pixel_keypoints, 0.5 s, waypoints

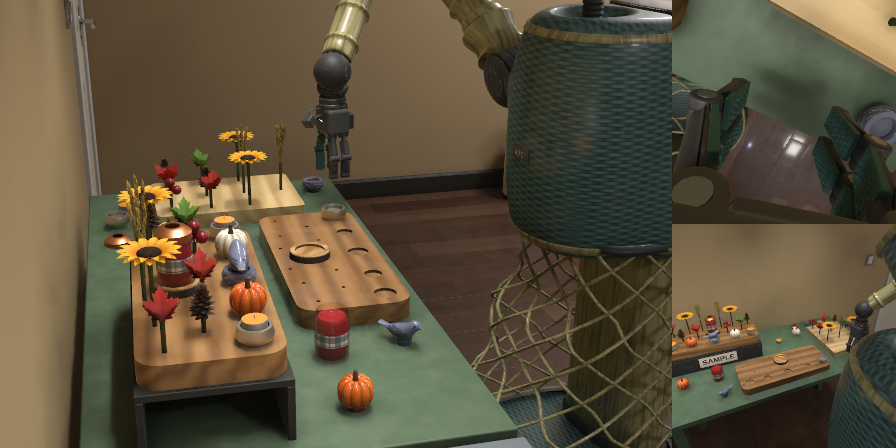R -8 -136 2185, 0 94 35, -40 -32 86, 68. Camera 746, 0 -94 -35

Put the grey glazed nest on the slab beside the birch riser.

R476342556483418557470404555
